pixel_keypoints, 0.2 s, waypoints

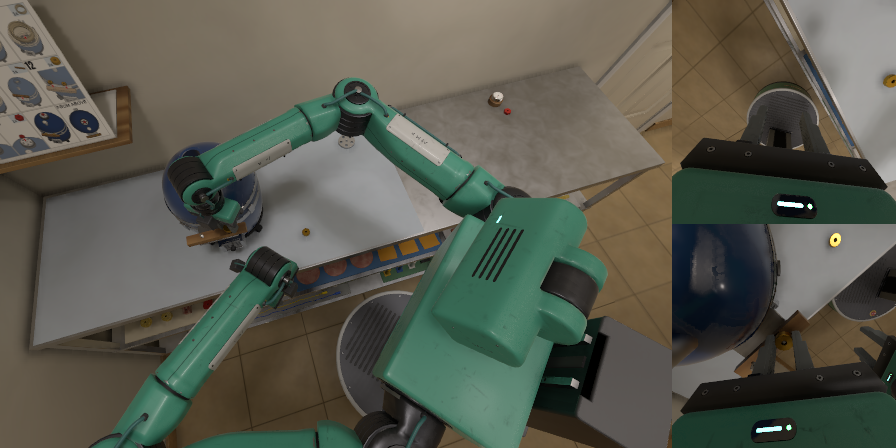R -271 5 786, 1 42 91, 95 28 -13, 23. L -136 176 822, 0 42 91, 45 -81 37, 46. Base. Camera 940, -1 -41 -91

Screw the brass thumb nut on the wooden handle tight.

R374467500389498500395506499 L440581500 B500500500
